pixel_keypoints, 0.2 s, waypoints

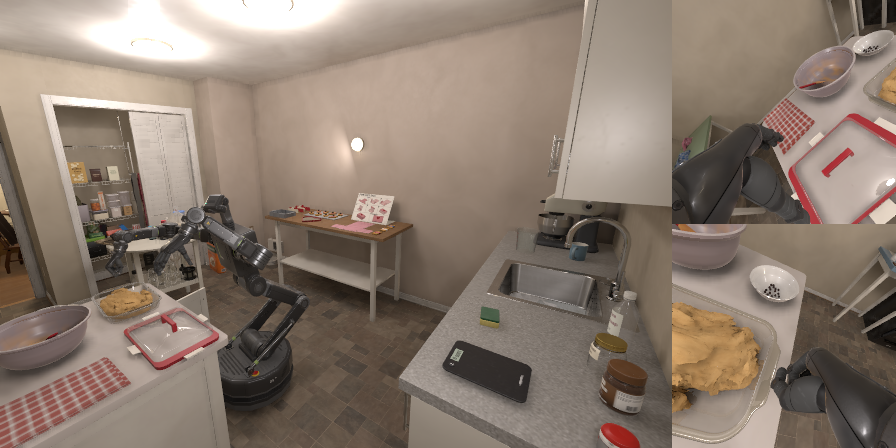R -1201 293 1616, 35 91 24, -73 42 -54, 0, tips 34 65 102, 20 42 63, 5 40 64, -10 38 59, -22 37 55. L -646 172 1160, 2 97 25, 73 -18 65, 96, tips 15 12 123, 21 -106 124, 4 -106 125, -13 -107 122, -28 -104 102. Base. Camera 763, -2 -97 -25

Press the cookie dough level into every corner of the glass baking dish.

R275551493286579485282582488t500500500i500500500m500500501r500500500l500500500 L334520499354557499323569499 B500500500
